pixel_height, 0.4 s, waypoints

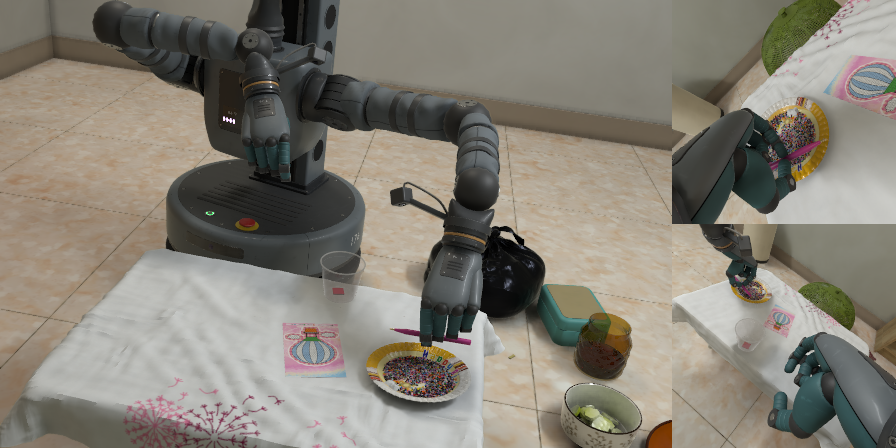R -38 474 1101, 25 97 2, 8 0 -100, 15, tips 17 26 107, 17 68 108, 6 44 74, -10 41 66, -22 39 59. L 188 586 829, 0 100 1, 31 -1 95, 0, tips 17 -36 106, 19 -53 108, 7 -45 63, -10 -43 56, -22 -42 51. Camera 620, 4 45 89, 100 -9 0

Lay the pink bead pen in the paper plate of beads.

R285176146500500500501t500500500i500500500m500500499r500500500l500500500 L423365028499500500501t500494497i501507496m500501501r500500500l500500500
